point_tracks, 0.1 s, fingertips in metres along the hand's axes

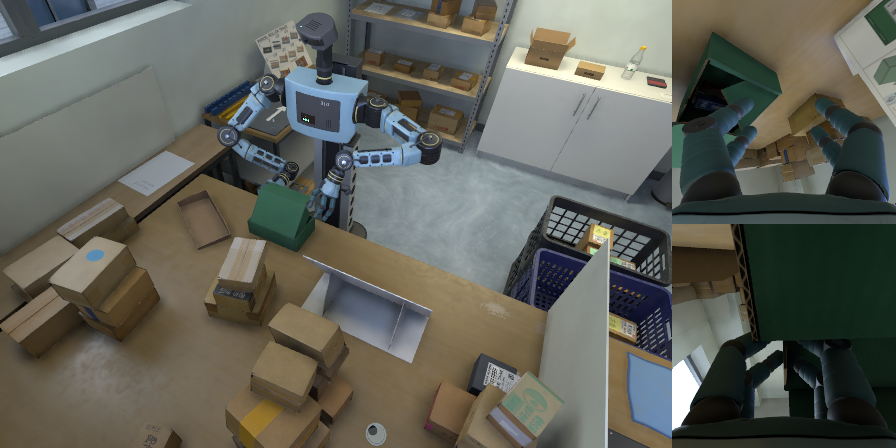R -307 -97 1580, -45 64 -62, 89 32 -32, 0, tips 18 -6 130, 19 7 130, -19 7 130, -19 -6 130. L -69 -49 1436, -45 82 34, 33 51 -80, 64, tips 18 40 131, 19 -40 131, -19 -40 131, -19 40 131. Base. Camera 1186, 3 -70 -72
0: (277.4, 183.2, 1.654)
1: (259.7, 199.0, 1.583)
2: (263.7, 200.5, 1.577)
3 thumb: (0.018, -0.006, 0.130)
4 index: (0.019, 0.007, 0.130)
5 middle: (-0.019, 0.007, 0.130)
6 ring: (-0.019, -0.006, 0.130)
10: (330.9, 183.1, 1.395)
11: (320.0, 215.6, 1.403)
12: (313.7, 205.0, 1.470)
13 thumb: (0.018, 0.040, 0.131)
14 index: (0.019, -0.040, 0.131)
15 middle: (-0.019, -0.040, 0.131)
16 ring: (-0.019, 0.040, 0.131)
base: (0.000, 0.000, 0.000)

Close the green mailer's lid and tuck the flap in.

0: (277.3, 183.2, 1.654)
1: (259.7, 199.1, 1.583)
2: (263.7, 200.5, 1.577)
3 thumb: (0.019, 0.016, 0.117)
4 index: (0.019, -0.024, 0.107)
5 middle: (-0.019, -0.025, 0.108)
6 ring: (-0.019, 0.025, 0.108)
10: (320.0, 173.8, 1.363)
11: (309.3, 205.7, 1.402)
12: (310.2, 192.8, 1.467)
13 thumb: (0.018, 0.041, 0.132)
